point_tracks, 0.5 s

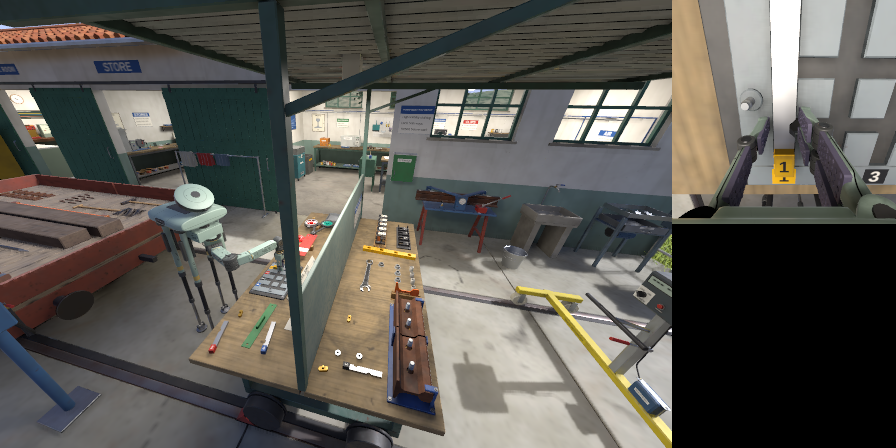R -445 353 1832, -2 89 45, -23 43 -87, 35. Base. Camera 1190, 2 -89 -45
0: (279.3, 254.0, 1.778)
1: (282.0, 264.2, 1.856)
2: (279.1, 268.2, 1.808)
base: (0.000, 0.000, 0.000)

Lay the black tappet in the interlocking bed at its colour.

0: (279.1, 249.6, 1.760)
1: (281.9, 260.1, 1.838)
2: (279.1, 264.1, 1.790)
